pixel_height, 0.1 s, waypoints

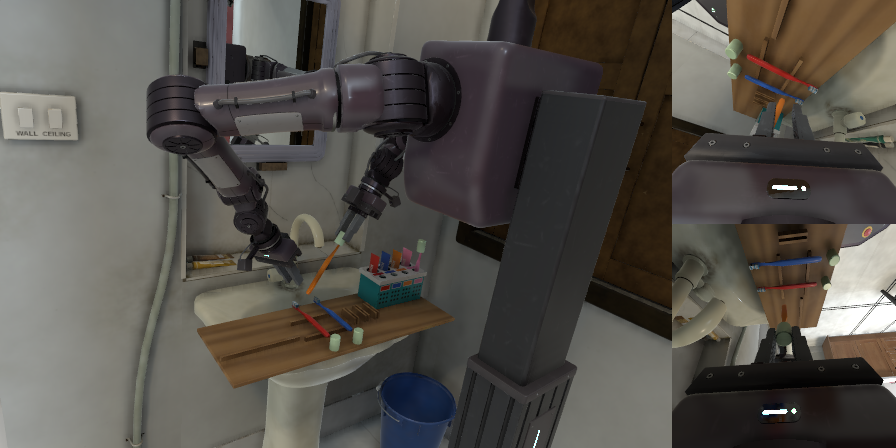R 64 379 1069, -42 86 -28, 56 0 -83, 22. L -50 475 988, 47 82 33, -77 20 60, 23. Base. Camera 623, 4 31 95, 99 -11 0

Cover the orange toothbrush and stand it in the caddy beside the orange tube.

R370221269514499478478 L311282129462447509500 B500500500
